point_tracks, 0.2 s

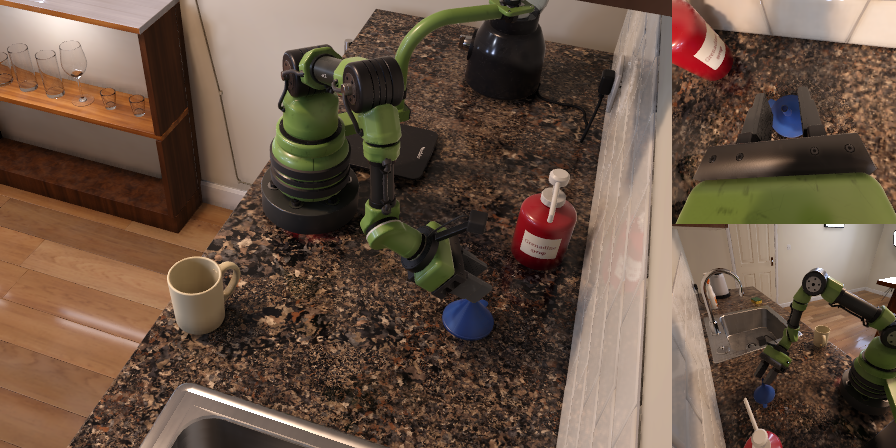R 208 84 1088, 80 44 40, 0 67 -74, 34. Camera 884, 3 -74 -68
0: (413.2, 245.0, 1.040)
1: (471.4, 266.6, 1.108)
2: (476.6, 292.8, 1.068)

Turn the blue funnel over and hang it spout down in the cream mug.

0: (420.0, 248.5, 1.045)
1: (477.9, 271.9, 1.111)
2: (482.4, 293.8, 1.077)
